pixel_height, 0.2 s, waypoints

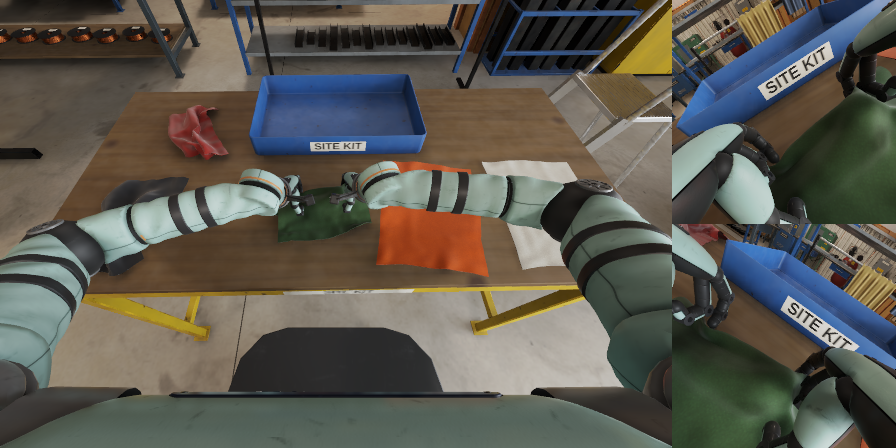R 18 531 392, -26 97 -2, -8 0 100, 24, tips 14 15 91, 13 66 91, 5 37 64. L -85 531 385, 27 96 2, 8 0 -100, 26, tips 14 -14 90, 13 -69 90, 5 -37 65. Base. Head 0 55. Camera 556, 0 86 52, 100 0 0

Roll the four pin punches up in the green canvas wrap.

R342199026500500500499t500500500i501497500m500500499 L301201026500500499497t500500500i501505501m500500498 B500500500
